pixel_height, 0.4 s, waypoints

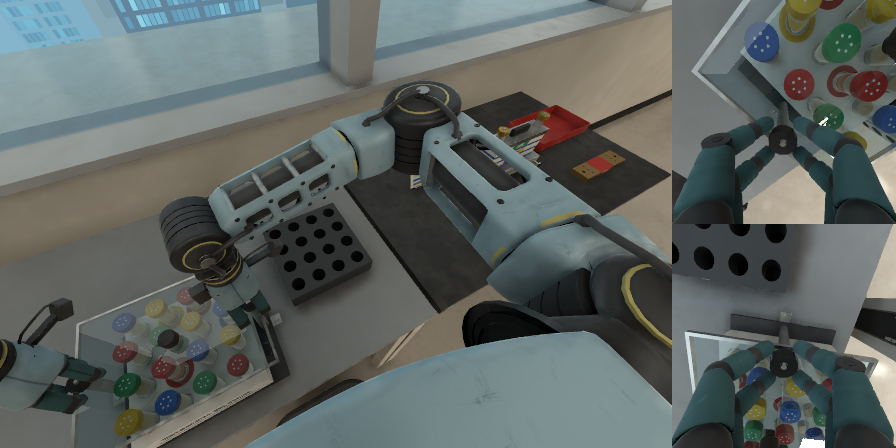R -159 477 173, 0 100 0, 61 0 -79, 19, tips 19 -18 131, 19 17 131, -19 17 131, -19 -17 131. L -397 478 48, 0 100 0, 96 0 -28, 19, tips 19 17 131, 19 -18 131, -19 -18 131, -19 18 131. Base. Camera 625, 0 81 59, 100 0 0

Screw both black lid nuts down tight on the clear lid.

R247302149500503501490t500506500i500496499m500496500r500505500 L077382147500503500490t500495500i500505500m500505500r500495500 B500500500
